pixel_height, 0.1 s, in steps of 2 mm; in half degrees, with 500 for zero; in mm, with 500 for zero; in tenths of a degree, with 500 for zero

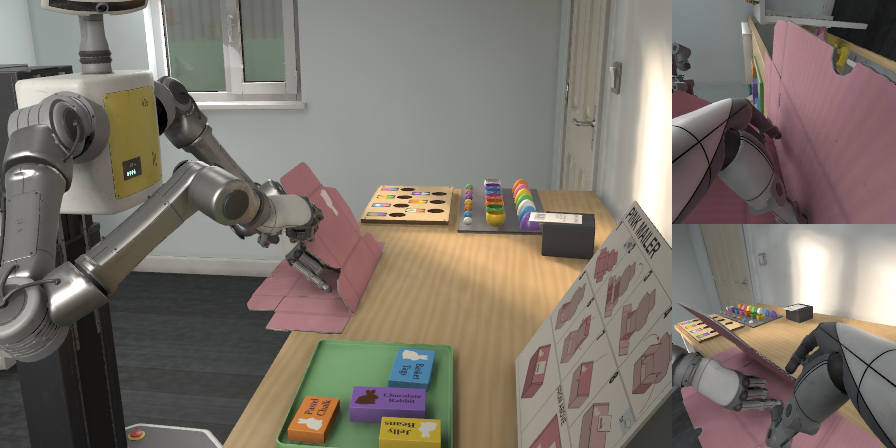R -93 366 1206, -3 74 67, 95 -19 25, 28, tips 15 20 122, 16 81 124, 7 48 81, -11 43 71. L -25 496 1324, 77 62 -15, 16 4 99, 67, tips 9 6 134, 17 -108 136, 7 -47 80, -11 -44 71. Base. Camera 1347, -1 28 96, 100 3 0

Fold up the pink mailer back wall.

R318222503498512515501t500500501i500500500m500499500r501500500 L330283419500500503503t500500500i510494498m500500500r500500500 B500500500
